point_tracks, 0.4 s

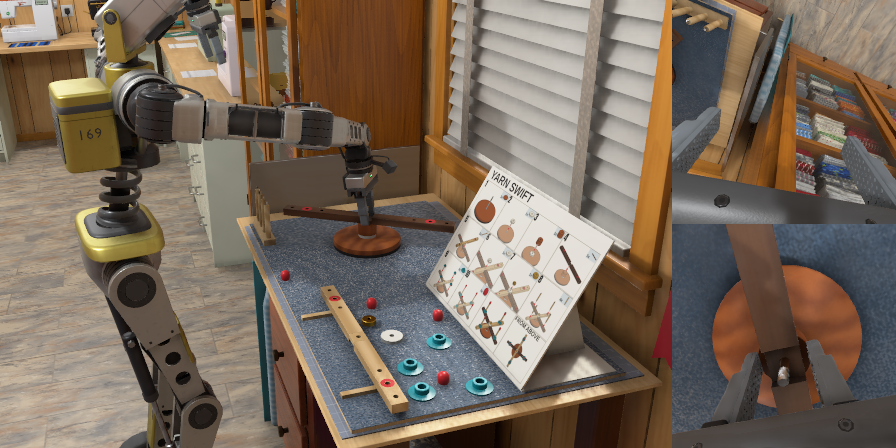R 79 -18 1836, 16 93 34, -32 38 -87, 42. L -326 -452 1981, 26 84 47, -43 -34 84, 110. Base. Camera 778, -2 -92 -39
0: (359.7, 169.9, 1.795)
1: (370.2, 211.2, 1.863)
2: (363.2, 220.3, 1.809)
10: (198.4, 11.1, 1.924)
11: (206.9, 51.3, 2.035)
12: (220.9, 58.5, 1.927)
base: (0.000, 0.000, 0.000)

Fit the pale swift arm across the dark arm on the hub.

0: (358.6, 153.7, 1.754)
1: (369.8, 196.9, 1.820)
2: (361.4, 205.4, 1.767)
